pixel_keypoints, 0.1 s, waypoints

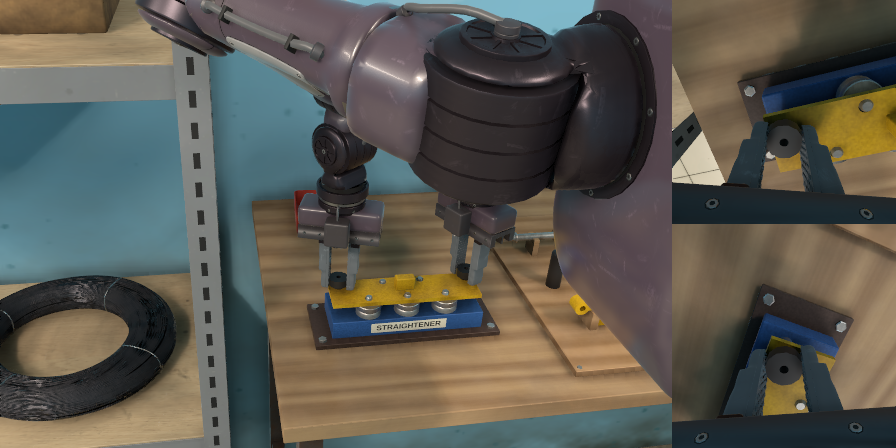R 192 68 1061, -4 87 50, 58 42 -70, 26. L 4 77 1029, -4 87 49, 99 11 -13, 25. Base. Camera 656, 3 -87 -50

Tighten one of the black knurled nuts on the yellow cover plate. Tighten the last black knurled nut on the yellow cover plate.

R638460500626562492630573506 L504468501507581499495574503 B499500500
